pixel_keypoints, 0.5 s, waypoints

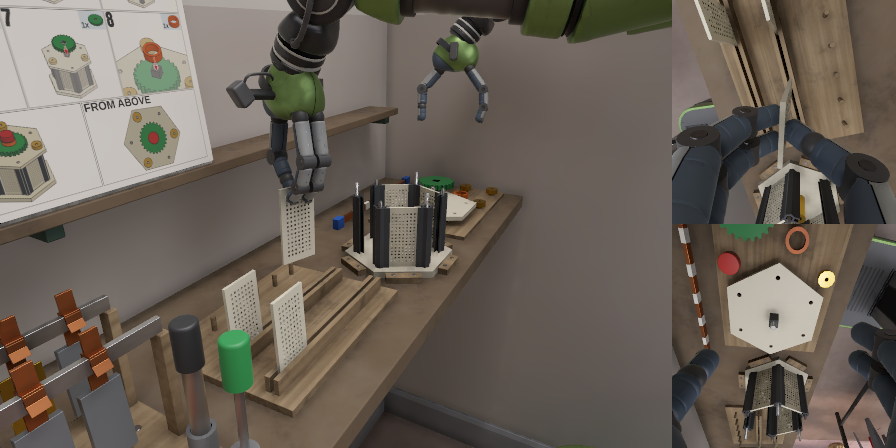R 236 -226 965, -4 98 17, 94 10 -32, 100, tips 0 -59 145, 12 58 147, -12 57 146. L -49 -42 580, 2 97 24, -64 -17 75, 0, tips 0 8 145, 12 -9 146, -12 -8 147. Base. Camera 351, -3 -93 -36

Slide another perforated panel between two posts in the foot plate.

R618244500582334501644336499t500501500i500501500m500501500 L520227610514363622508365621t500491496i500506497m500509497 B500500500
